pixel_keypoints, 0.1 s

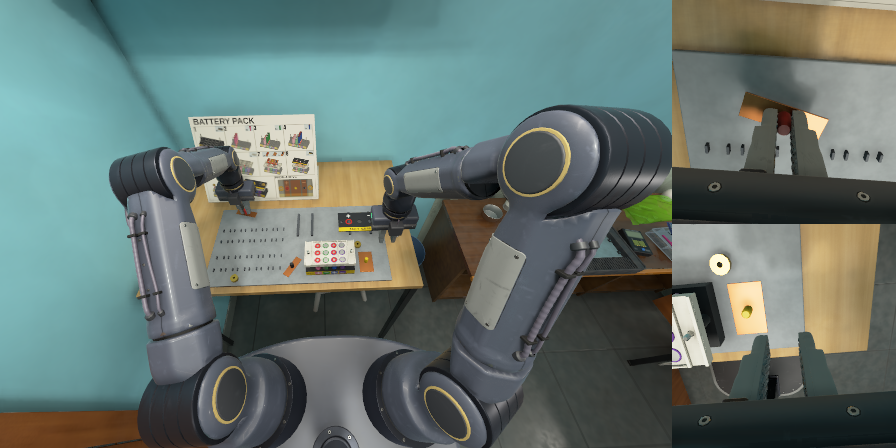R 145 39 715, 0 58 81, 100 -3 2, 23. L -315 -49 880, 0 58 81, 100 -2 1, 10. Base. Camera 742, 0 -58 -81

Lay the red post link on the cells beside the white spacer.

R558480500 L409445458421483461416483464 B500500500
